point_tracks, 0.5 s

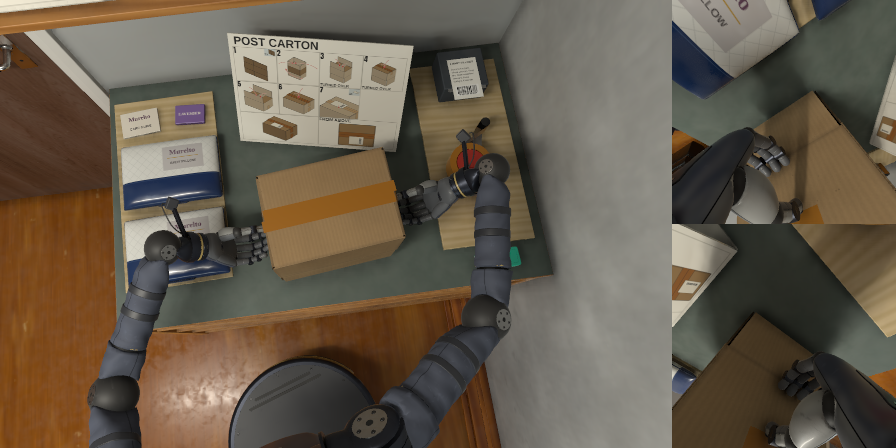R 140 -51 1124, -97 23 -5, 2 31 95, 42, tips 15 19 124, 21 75 125, 4 75 126, -13 76 121, -27 78 109. L -167 21 1108, 97 -24 7, -1 -31 -95, 42, tips 15 -18 124, 21 -75 125, 4 -75 125, -13 -76 122, -28 -78 110. Base. Camera 2034, 0 -23 -97
0: (445.4, 189.4, 1.131)
1: (397.0, 196.2, 1.095)
2: (394.4, 205.5, 1.154)
3: (0.015, 0.019, 0.124)
4: (0.021, 0.075, 0.125)
5: (0.004, 0.075, 0.126)
6: (-0.013, 0.076, 0.121)
7: (-0.027, 0.078, 0.109)
10: (210.0, 244.9, 1.100)
11: (259.6, 228.0, 1.079)
12: (263.9, 235.9, 1.137)
13: (0.015, -0.018, 0.124)
14: (0.021, -0.075, 0.125)
15: (0.004, -0.075, 0.125)
16: (-0.013, -0.076, 0.122)
17: (-0.028, -0.078, 0.110)
base: (0.000, 0.000, 0.000)

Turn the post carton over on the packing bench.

0: (446.9, 184.0, 1.084)
1: (397.6, 194.5, 1.046)
2: (392.9, 198.0, 1.108)
3: (0.015, 0.018, 0.124)
5: (0.004, 0.075, 0.125)
10: (208.0, 240.0, 1.054)
11: (260.7, 226.4, 1.030)
12: (263.7, 228.1, 1.092)
15: (0.004, -0.076, 0.126)
17: (-0.027, -0.078, 0.110)
